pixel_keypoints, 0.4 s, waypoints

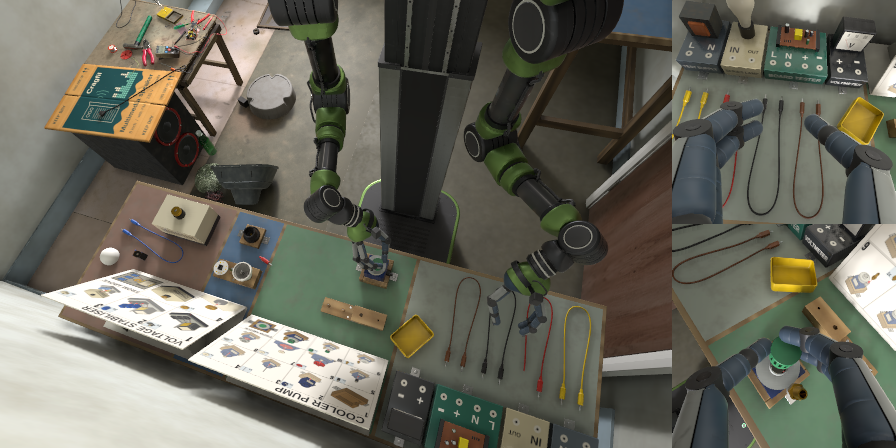R 114 104 1021, 40 84 36, -78 52 -34, 15, tips 0 -20 145, 12 4 145, -12 21 146. L 396 225 856, -13 91 40, -95 -23 22, 39, tips 0 29 146, 12 -28 147, -12 -28 146. Base. Camera 1912, -12 -39 -91

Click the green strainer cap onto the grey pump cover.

R524496507543550501537556506t500504499i500500500m500493498 L689579500657639501688652499t500500500i500500500m500499500 B500500500
